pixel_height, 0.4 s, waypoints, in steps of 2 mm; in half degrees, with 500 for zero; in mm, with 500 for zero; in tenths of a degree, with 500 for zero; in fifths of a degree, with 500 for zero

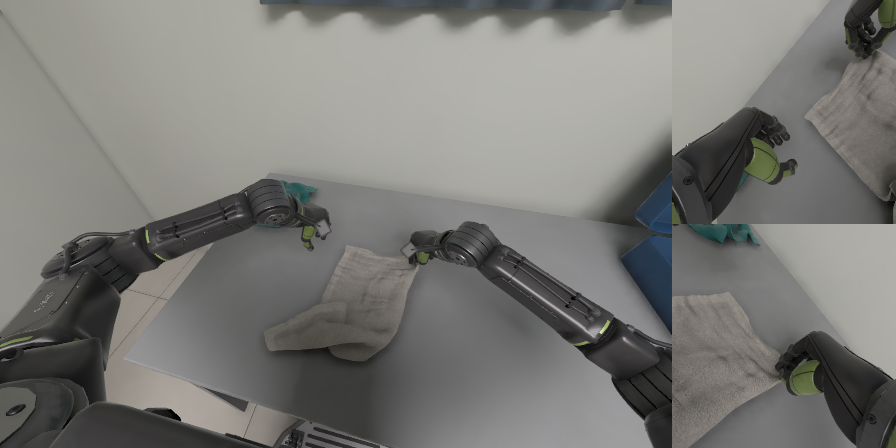R 209 529 380, -1 100 -1, -11 1 99, 0, tips 17 51 120, 22 57 125, 4 57 125, -13 52 122, -28 54 109. L -51 474 410, -1 100 0, -53 0 -85, 31, tips 15 -24 124, 21 -70 125, 4 -70 126, -12 -70 121, -28 -73 110. Base. Head 13 45. Camera 1338, 0 71 70, 100 0 0

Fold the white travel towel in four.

R426263405501511500500t502513493i498486494m501493497r500500500l500500500 L330242425499496500501t500500500i500500500m500500500r500500500l500499500 B500500500 E499500
